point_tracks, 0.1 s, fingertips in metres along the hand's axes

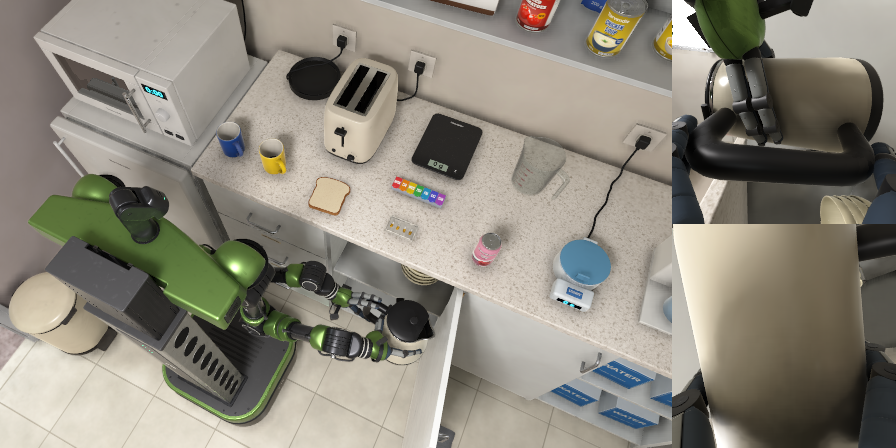R 209 332 1582, 75 -28 60, -55 -76 33, 126, tips 0 -79 143, 12 77 144, -12 78 143. L 126 283 1622, 91 40 -13, -6 44 90, 126, tips 0 96 131, 12 -92 135, -12 -93 134. Camera 2430, -1 -47 -88
0: (374.9, 345.9, 1.510)
1: (416.0, 349.2, 1.557)
2: (388.0, 310.2, 1.606)
3 thumb: (0.000, -0.079, 0.143)
4 index: (0.012, 0.077, 0.144)
5 middle: (-0.012, 0.078, 0.143)
10: (340.4, 295.8, 1.638)
11: (371.6, 317.6, 1.687)
12: (377.6, 304.8, 1.556)
13 thumb: (0.000, 0.096, 0.131)
14 index: (0.012, -0.092, 0.135)
15 middle: (-0.012, -0.093, 0.134)

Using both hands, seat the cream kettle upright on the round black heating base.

0: (374.9, 343.1, 1.485)
1: (416.7, 346.2, 1.532)
2: (388.3, 307.3, 1.581)
3 thumb: (0.000, -0.051, 0.151)
4 index: (0.012, 0.058, 0.150)
5 middle: (-0.012, 0.059, 0.150)
10: (340.6, 293.2, 1.613)
11: (372.7, 315.3, 1.661)
12: (378.1, 302.0, 1.530)
13 thumb: (0.000, 0.090, 0.135)
14 index: (0.012, -0.091, 0.135)
15 middle: (-0.012, -0.091, 0.135)
